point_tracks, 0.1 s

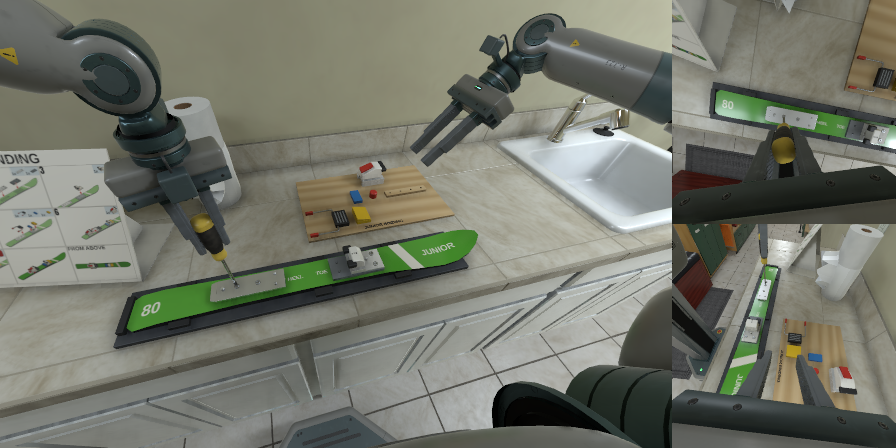R 195 -160 561, -65 63 44, -23 -70 67, 44. L -213 29 427, 0 70 72, 83 -40 38, 29. Base. Head -14 46. Camera 523, 0 -69 -72
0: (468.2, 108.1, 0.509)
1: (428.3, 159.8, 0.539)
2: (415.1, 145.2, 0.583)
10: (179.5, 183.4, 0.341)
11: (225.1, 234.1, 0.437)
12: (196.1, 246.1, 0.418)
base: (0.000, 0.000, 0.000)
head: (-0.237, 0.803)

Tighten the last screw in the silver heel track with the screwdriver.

0: (468.3, 108.0, 0.508)
1: (428.4, 159.7, 0.539)
2: (415.1, 145.2, 0.582)
10: (181.5, 187.1, 0.346)
11: (216.9, 238.6, 0.438)
12: (207.5, 246.1, 0.426)
head: (-0.236, 0.800)
